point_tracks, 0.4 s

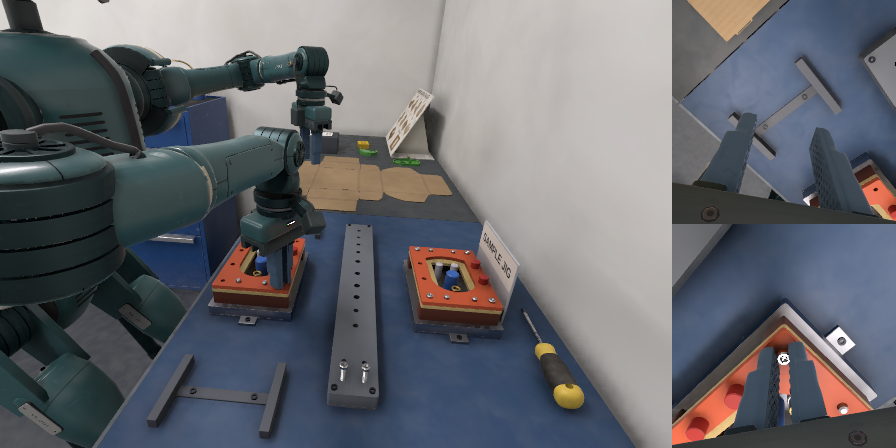R -90 87 573, -4 90 44, -58 34 -74, 10. L -62 -163 855, -4 90 43, 54 39 -75, 42. Base. Camera 1202, 4 -90 -43
0: (277.7, 209.2, 0.520)
1: (285.9, 272.7, 0.584)
2: (273.3, 280.9, 0.562)
10: (310.1, 103.8, 0.803)
11: (315.8, 158.8, 0.832)
12: (303.4, 152.6, 0.878)
base: (0.000, 0.000, 0.000)

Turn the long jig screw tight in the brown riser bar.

0: (277.6, 209.1, 0.520)
1: (286.2, 277.0, 0.573)
2: (273.8, 276.9, 0.572)
10: (310.1, 103.9, 0.803)
11: (315.8, 158.9, 0.832)
12: (303.4, 152.7, 0.878)
